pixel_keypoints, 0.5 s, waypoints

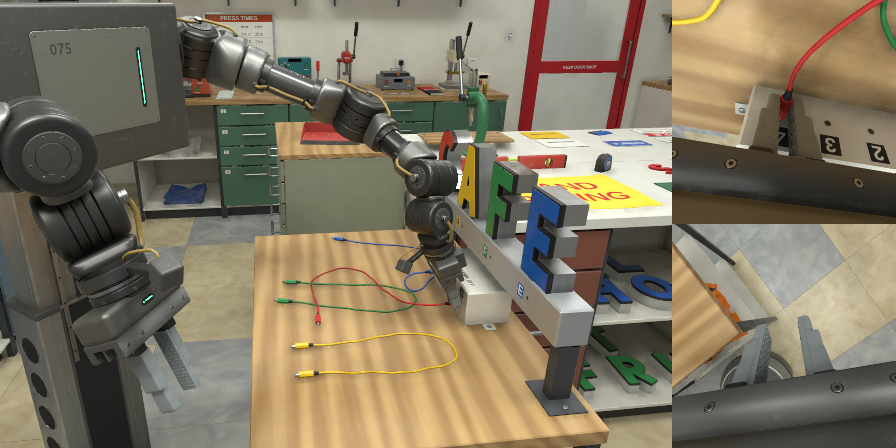R -170 177 577, 38 89 23, -31 36 -88, 28. L 255 164 1161, 33 85 40, -12 -38 92, 10. Base. Camera 637, 0 -93 -38

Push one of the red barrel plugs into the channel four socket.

R292600501357725501331766501 L601543500615608495617616503 B500500500
